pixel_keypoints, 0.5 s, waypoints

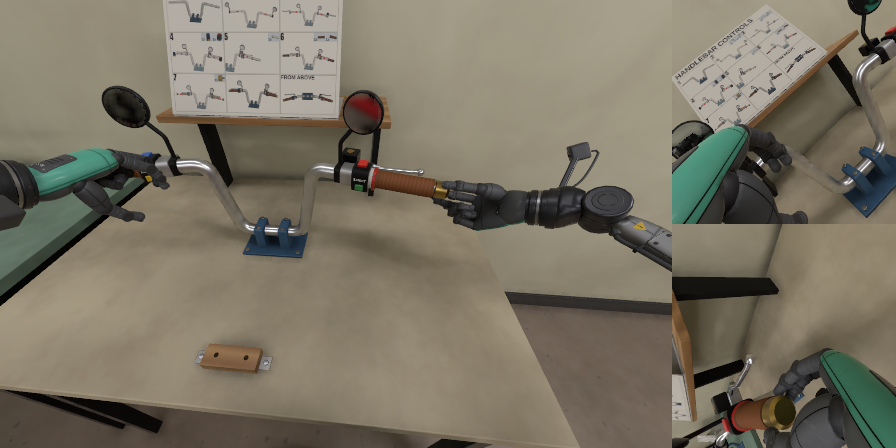R 211 -66 481, -96 -27 8, 3 20 98, 33, tips 15 22 124, 23 69 126, 6 71 125, -10 40 66, -22 39 60. L -328 -45 427, 19 37 91, -34 89 -29, 51, tips 15 -14 125, 24 -79 126, 6 -80 125, -10 -40 66, -21 -40 60. Base. Head 3 34. Camera 525, -1 -75 -66

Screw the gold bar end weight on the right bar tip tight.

R668481490609440528602459474t502520495i500488498m500490497r500500498l501501498 L230396500301485502322437498t500500500i500500500m500499500r500500500l500500500 B500500500
